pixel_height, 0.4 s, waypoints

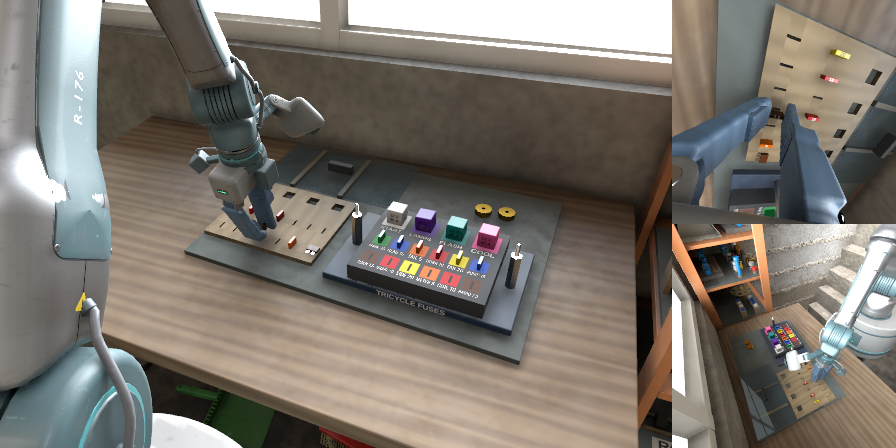R -137 519 697, 9 98 17, 45 -19 87, 17. Base. Camera 559, -2 60 80, 100 4 0

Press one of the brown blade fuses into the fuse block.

R301211087501500500483 B500500500
